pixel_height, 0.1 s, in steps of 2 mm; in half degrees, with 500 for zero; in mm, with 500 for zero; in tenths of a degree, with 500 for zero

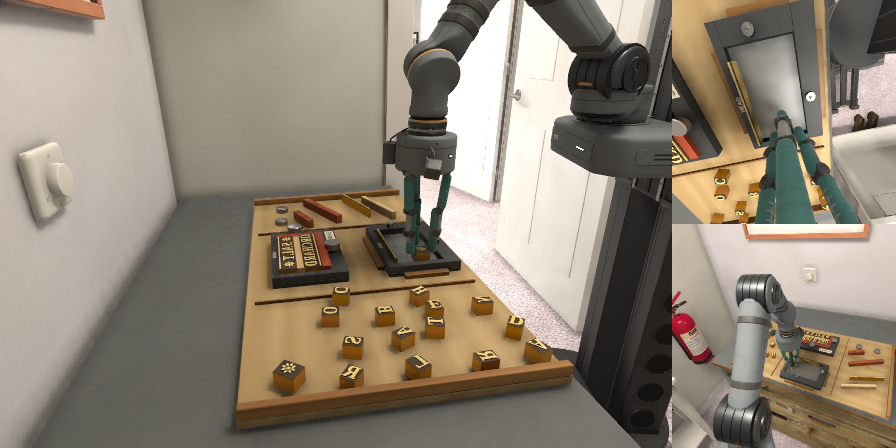R 143 325 716, -2 100 -1, 77 3 63, 31. Base. Camera 1182, -1 37 93, 100 3 0

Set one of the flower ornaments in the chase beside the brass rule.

R418244427500500500497
